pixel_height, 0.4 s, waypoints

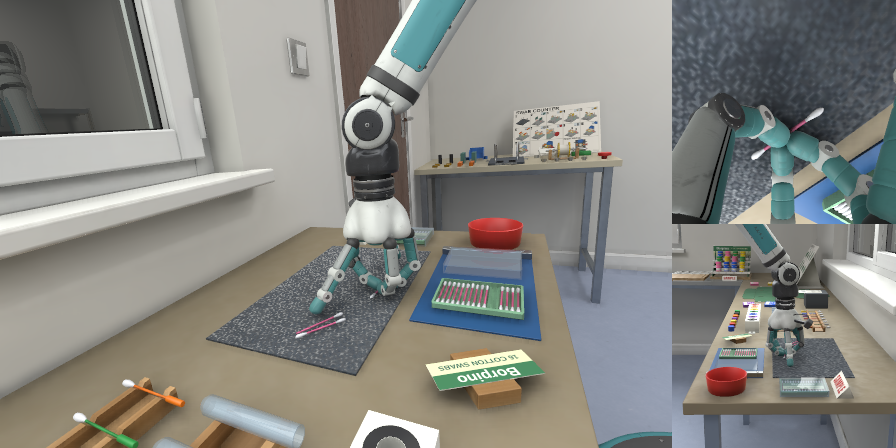R 46 245 500, 0 100 0, 78 1 -63, 1, tips 0 -7 133, 113 -37 129, 7 7 134, -6 7 134, -112 -37 130. Base. Camera 246, -3 25 97, 99 11 0

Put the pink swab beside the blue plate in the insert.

R380283010500500500499t500501500i499501502m497499499r502499499l500501500 B500500500
